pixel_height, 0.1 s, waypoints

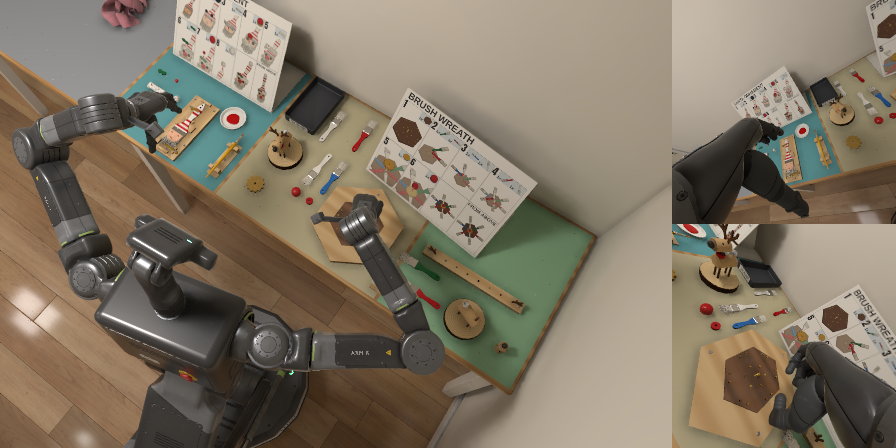R 62 1283 530, 6 100 -4, 18 3 98, 18, tips 17 23 106, 17 70 107, 6 43 74, -10 40 66, -21 39 60. L -409 1048 668, 0 100 0, -37 0 -93, 96, tips 15 12 123, 21 -106 124, 4 -106 125, -13 -107 122, -28 -104 102. Base. Camera 1419, 0 93 38, 100 0 0

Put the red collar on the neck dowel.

R345206136501487502501t500499500i500499500m500500500r500500499l500500500 L163127371500500500500 B500500499
